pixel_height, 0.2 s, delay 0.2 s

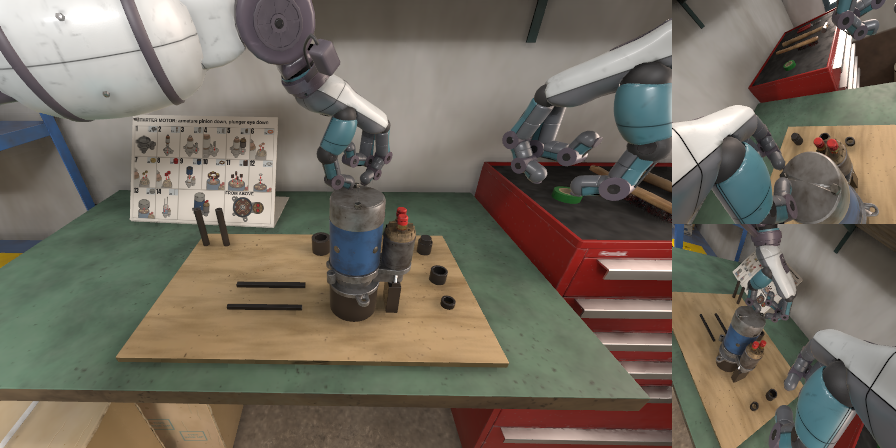R 249 138 307, 0 100 0, -52 0 86, 12, tips 24 36 134, 26 81 136, 9 54 93. L 31 196 444, -1 100 -1, -79 -2 -61, 4, tips 24 -40 133, 27 -75 135, 9 -54 85. Base. Camera 436, 0 52 86, 100 0 0

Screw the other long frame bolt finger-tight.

R556187298500500500501t500500500i500500500m500500500 L354185241502422499499t500500500i500500500m500500508 B500500500
